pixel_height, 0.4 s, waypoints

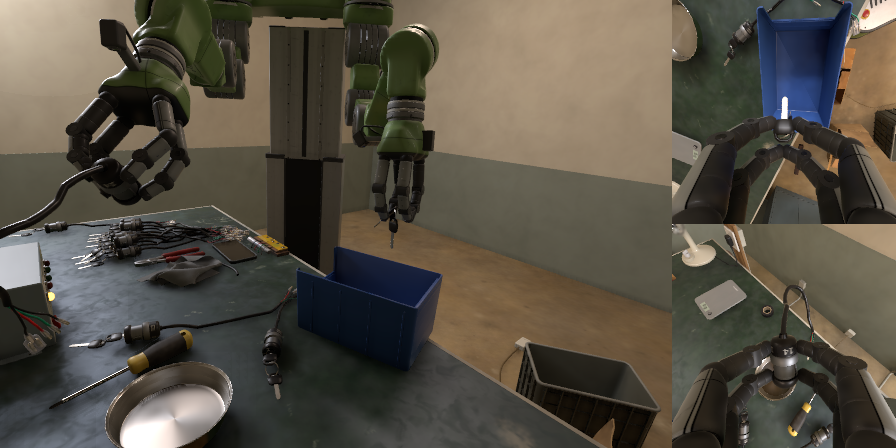R -227 85 381, -2 75 -67, -100 0 2, 23, tips 18 -19 146, 18 20 146, -18 22 145, -18 -21 146. L 113 165 579, 0 99 -17, 52 15 84, 15, tips 18 15 145, 18 -16 146, -18 -5 145, -18 4 145. Camera 416, 1 31 95, 100 -5 0

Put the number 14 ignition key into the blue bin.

R131263231500500500485t500512496i500483493m500484494r500516494 L391267150500500500485t500473486i500543471m500537471r500463470
